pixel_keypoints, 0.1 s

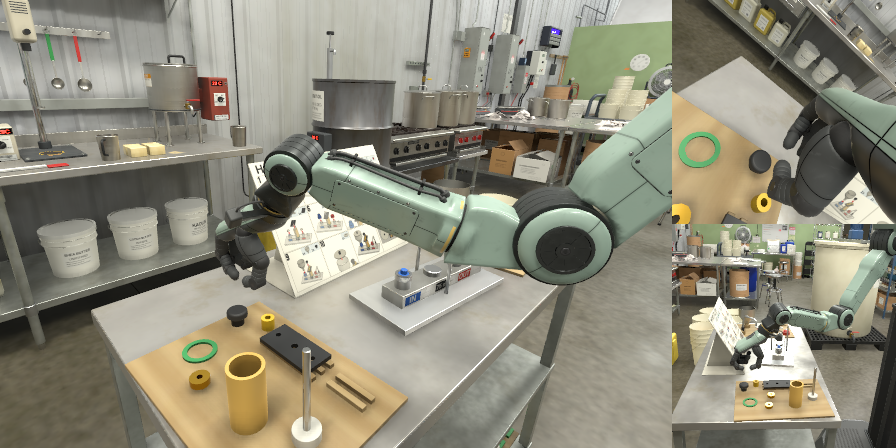R -165 105 673, -3 93 36, -73 -26 63, 8, tips 22 37 129, 24 76 130, 8 53 90, -13 49 80. Base. Camera 437, 3 -93 -36

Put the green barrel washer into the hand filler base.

R376519470386619472377609472t500500500i500500500m499500500r500500500 B500500500
